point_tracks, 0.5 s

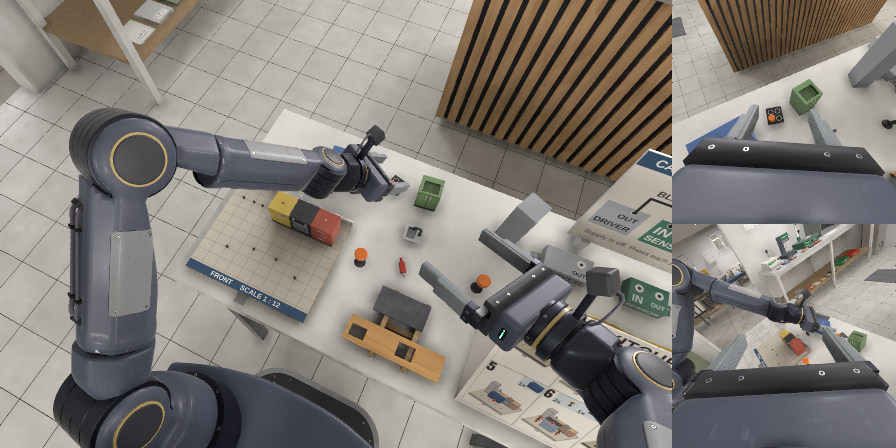R 163 41 538, -60 -57 57, 80 -34 50, 110. L 117 -108 866, 64 -10 76, 53 77 -35, 71. Base. Camera 1687, 0 -42 -91
0: (540.4, 318.7, 0.470)
1: (425.7, 274.0, 0.506)
2: (490.2, 236.6, 0.571)
10: (356.6, 171.8, 0.774)
11: (403.7, 187.8, 0.850)
12: (378.4, 156.2, 0.882)
base: (0.000, 0.000, 0.000)

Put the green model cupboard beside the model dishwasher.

0: (540.7, 318.8, 0.470)
1: (425.9, 274.2, 0.506)
2: (490.4, 236.8, 0.571)
10: (367.9, 156.3, 0.794)
11: (412.9, 189.4, 0.853)
12: (402.3, 153.0, 0.890)
